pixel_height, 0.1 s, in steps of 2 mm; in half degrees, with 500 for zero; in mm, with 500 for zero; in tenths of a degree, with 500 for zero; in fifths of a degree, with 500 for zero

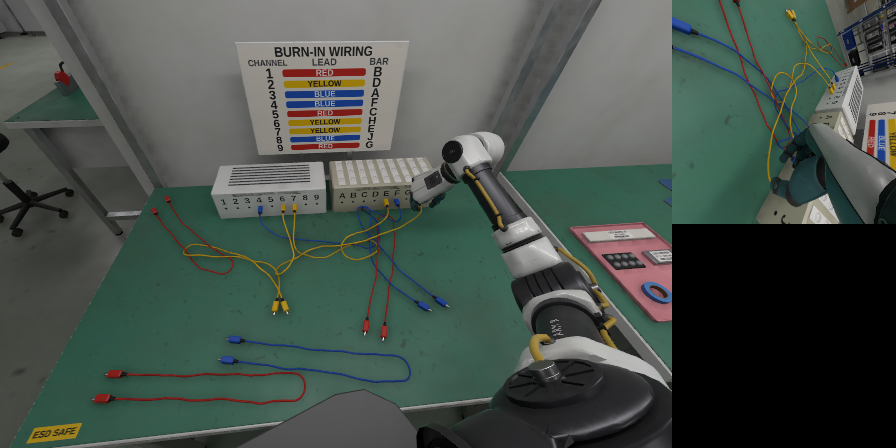R 257 519 565, 22 90 39, -96 28 -10, 12, tips 15 27 125, 16 66 125, 6 43 74, -10 40 66, -21 39 60. Base. Head -25 44. Camera 1435, 1 73 69, 100 -2 0

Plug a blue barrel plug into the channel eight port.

R422214456493534483499t500500500i500500500m500500500r500500499l500500500 B500500500 E501500
